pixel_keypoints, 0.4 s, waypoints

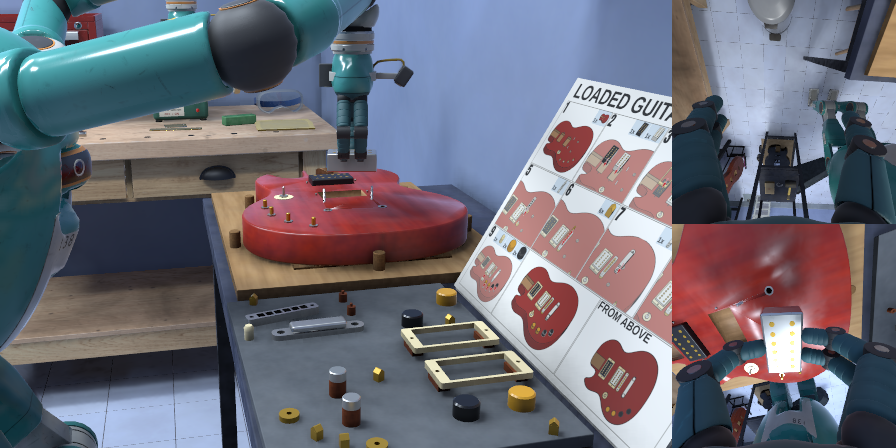R 23 -93 1100, 0 96 27, -2 27 -96, 33, tips 0 -26 130, 12 24 131, -12 24 131. L -296 -271 1536, 1 96 29, 22 28 -93, 126, tips 0 75 145, 12 -74 147, -12 -74 147. Base. Camera 1209, 0 -96 -29

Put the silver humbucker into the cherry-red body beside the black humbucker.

R505278574503394564508400580t500508497i500493498m500493498 L347202500353302500350289500 B500500500
